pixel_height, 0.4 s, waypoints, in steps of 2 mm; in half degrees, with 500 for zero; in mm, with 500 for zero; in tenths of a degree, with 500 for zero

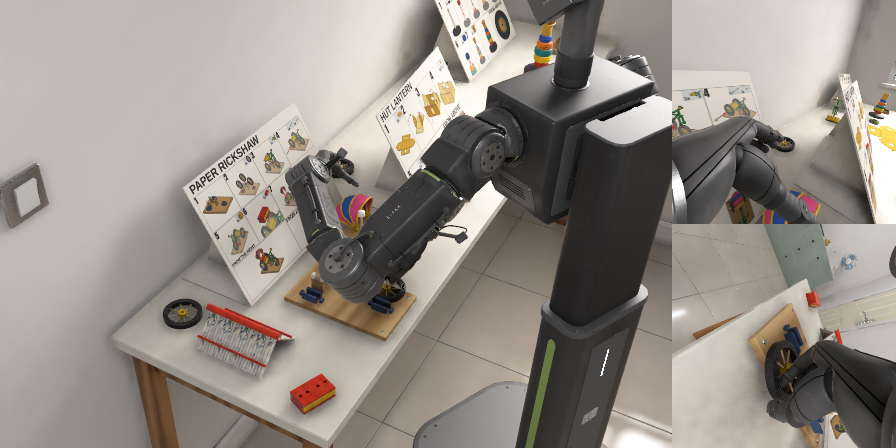R 128 1179 1364, -37 90 21, -49 0 -87, 8, tips 12 25 104, 13 55 105, 5 37 62, -9 33 56, -18 33 49. L 17 1013 1539, 66 63 41, 45 11 -89, 81, tips 13 10 103, 18 -89 104, 3 -90 105, -11 -90 102, -24 -88 86. Base. Camera 1984, 0 60 80, 100 0 0

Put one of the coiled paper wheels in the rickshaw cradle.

R394276402500499500492t500505500i501492500m500500500r500500499l500500500 L344169486500500500500t500500500i500500500m500500500 B500500500
